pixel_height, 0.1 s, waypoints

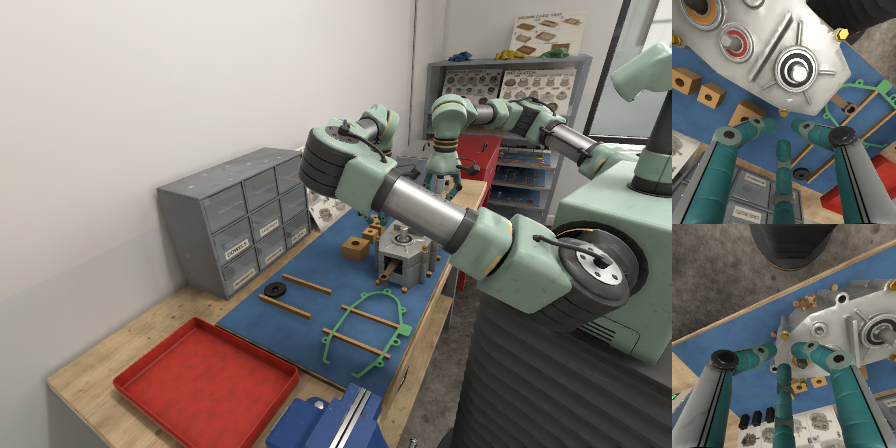R 270 387 822, 0 100 0, -99 0 -11, 20, tips 0 -18 146, 16 9 147, -16 9 147. L 89 385 739, 0 100 0, 54 0 -84, 21, tips 0 18 147, 16 -9 147, -16 -10 147. Base. Camera 567, -3 47 88, 100 6 0

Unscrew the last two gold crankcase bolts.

R437212146500499500501t500500500i501501499m500500500 L377229147500500500501t500500500i500500500m500500500 B500500500
